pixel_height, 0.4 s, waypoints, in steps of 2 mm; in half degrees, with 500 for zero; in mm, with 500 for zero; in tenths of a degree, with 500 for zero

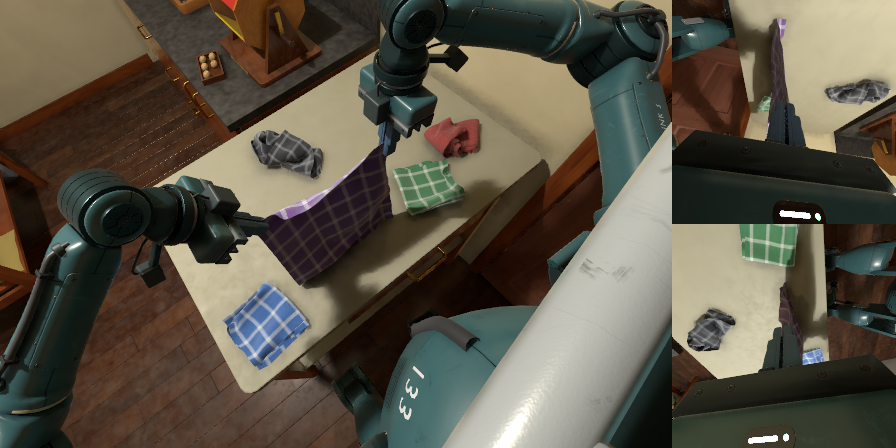R 47 421 345, -7 100 -7, 58 -2 -82, 2. L -160 424 207, 40 87 30, -58 -1 82, 2. Base. Camera 1505, -8 90 43, 100 9 0

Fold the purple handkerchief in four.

R377144531499500498498 L254219530498500499503 B500500500
